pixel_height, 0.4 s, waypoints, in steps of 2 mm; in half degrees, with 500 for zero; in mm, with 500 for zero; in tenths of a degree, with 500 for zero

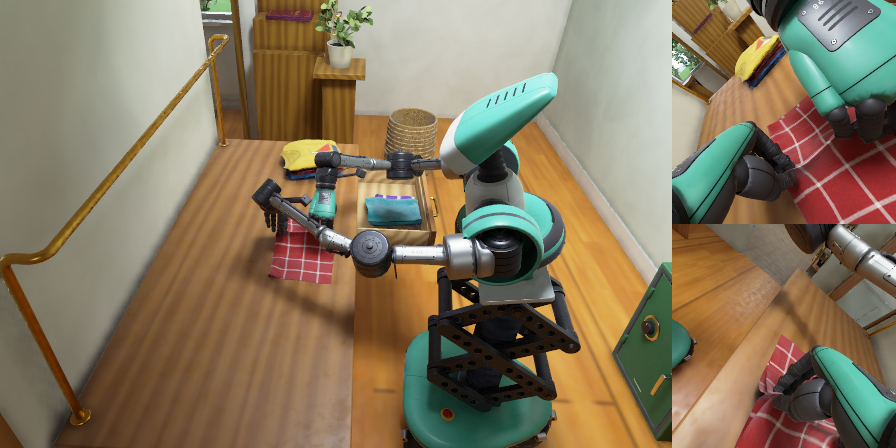R -5 881 1153, -1 100 1, -9 1 -100, 0, tips 14 39 125, 21 53 126, 5 52 127, -13 47 122, -28 49 110. L -143 881 1170, 0 100 -1, -9 -1 -100, 0, tips 16 -37 125, 21 -50 126, 4 -50 126, -12 -47 122, -27 -49 109. Base. Camera 1737, 1 59 81, 100 -2 0

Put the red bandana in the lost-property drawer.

R336191504500500500500t504534484i499483492m500488494r500500500l500500500 L287187504t503468485i498518492m501509495r500499500l499500500 B500500500
